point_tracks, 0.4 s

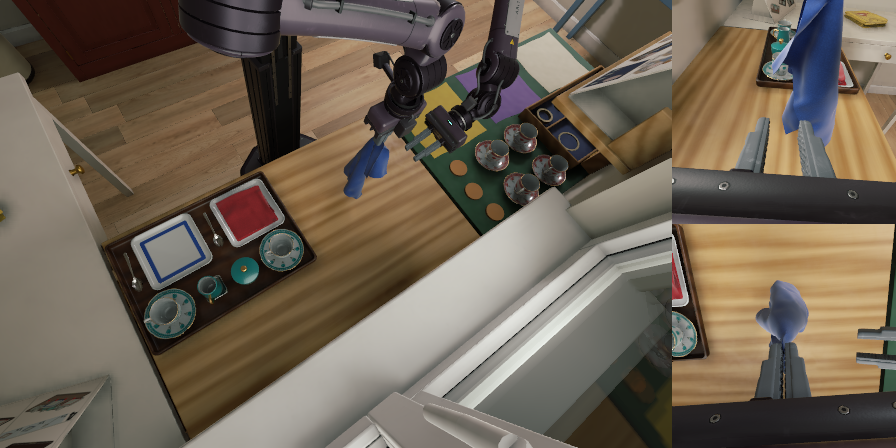R 99 -192 716, -17 26 95, 82 -49 28, 2. L 202 -188 830, -82 57 9, -54 -81 23, 27. Base. Camera 886, 12 -35 -93
0: (398.7, 104.1, 0.602)
1: (375.4, 139.2, 0.712)
2: (383.2, 135.1, 0.719)
10: (452.1, 122.8, 0.820)
11: (407.5, 143.7, 0.836)
12: (418.2, 157.3, 0.825)
base: (0.000, 0.000, 0.000)

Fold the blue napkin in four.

0: (399.4, 102.4, 0.603)
1: (375.4, 139.1, 0.712)
2: (382.4, 133.1, 0.720)
10: (449.9, 124.8, 0.822)
11: (405.7, 145.5, 0.835)
12: (416.5, 159.1, 0.825)
